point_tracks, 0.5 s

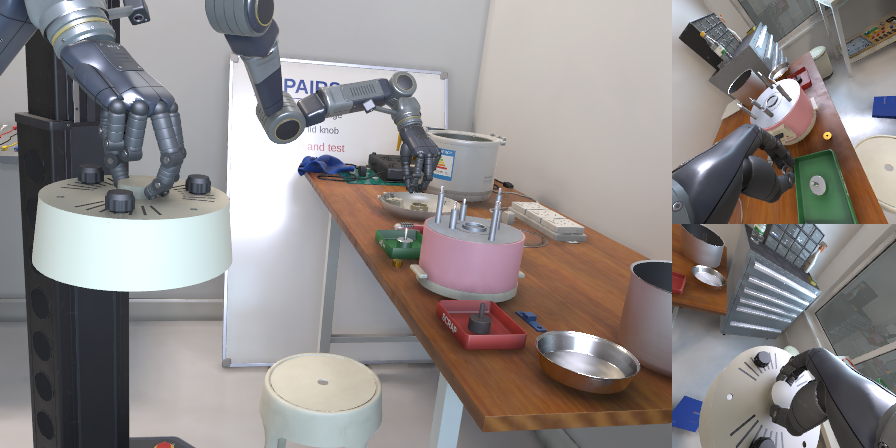R -202 -45 645, -9 96 28, 89 20 -41, 32, tips 15 23 124, 24 69 125, 7 71 125, -10 43 56, -22 42 51. L 176 -87 1445, -9 96 27, -50 -28 82, 7, tips 15 -36 124, 24 -55 126, 6 -60 124, -10 -43 56, -22 -42 51. Base. Camera 460, 9 -96 -28
0: (138.9, 58.6, 0.612)
1: (119.7, 174.5, 0.656)
2: (158.0, 183.3, 0.634)
3: (0.015, 0.023, 0.124)
4: (0.024, 0.069, 0.125)
5: (0.007, 0.071, 0.125)
6: (-0.010, 0.043, 0.056)
7: (-0.022, 0.042, 0.051)
10: (417.9, 133.1, 1.412)
11: (407.8, 183.7, 1.456)
12: (414.8, 186.4, 1.434)
13: (0.015, -0.036, 0.124)
14: (0.024, -0.055, 0.126)
15: (0.006, -0.060, 0.124)
16: (-0.010, -0.043, 0.056)
17: (-0.022, -0.042, 0.051)
base: (0.000, 0.000, 0.000)

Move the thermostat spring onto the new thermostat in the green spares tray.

0: (138.9, 58.6, 0.611)
1: (125.2, 175.8, 0.652)
2: (152.3, 182.1, 0.637)
3: (0.018, 0.050, 0.115)
4: (0.022, 0.057, 0.122)
5: (0.006, 0.057, 0.120)
7: (-0.021, 0.041, 0.052)
10: (411.9, 167.4, 1.444)
11: (402.9, 216.2, 1.486)
12: (407.9, 218.6, 1.470)
13: (0.018, -0.045, 0.121)
14: (0.022, -0.047, 0.123)
15: (0.006, -0.058, 0.124)
